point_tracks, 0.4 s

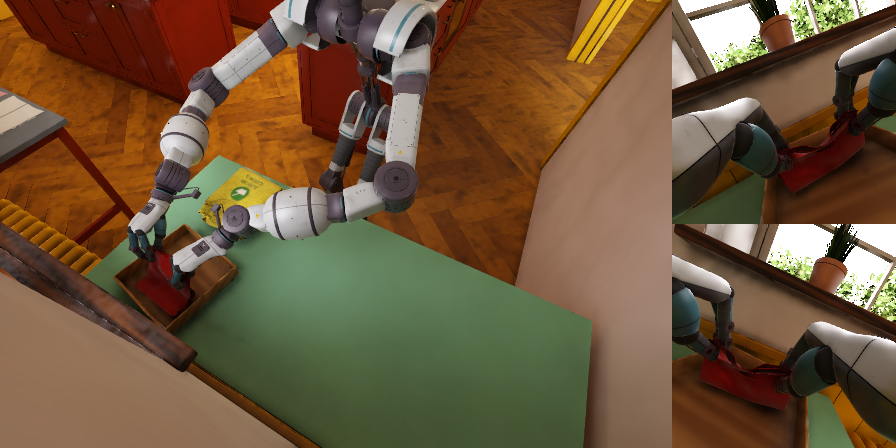R -564 94 981, -10 92 39, -44 31 -84, 0, tips 21 46 155, 30 66 156, 6 64 156. L -453 162 938, -48 69 54, 53 -26 81, 0, tips 21 -44 154, 29 -63 155, 6 -64 155. Base. Camera 974, 2 -58 -82
0: (146.1, 217.4, 0.934)
1: (154.2, 252.2, 0.989)
2: (148.2, 254.7, 0.972)
3: (0.021, 0.046, 0.155)
4: (0.030, 0.066, 0.156)
5: (0.006, 0.064, 0.156)
10: (190.8, 251.9, 0.874)
11: (184.0, 276.6, 0.947)
12: (177.8, 279.4, 0.930)
13: (0.021, -0.044, 0.154)
14: (0.029, -0.063, 0.155)
15: (0.006, -0.064, 0.155)
base: (0.000, 0.000, 0.000)

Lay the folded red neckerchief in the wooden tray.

0: (148.6, 217.4, 0.943)
1: (157.2, 251.6, 0.999)
2: (151.3, 254.2, 0.983)
3: (0.023, 0.073, 0.146)
4: (0.029, 0.051, 0.150)
5: (0.007, 0.054, 0.151)
10: (193.8, 251.2, 0.884)
11: (187.4, 275.6, 0.957)
12: (181.3, 278.3, 0.941)
13: (0.023, -0.068, 0.146)
14: (0.029, -0.048, 0.149)
15: (0.006, -0.057, 0.152)
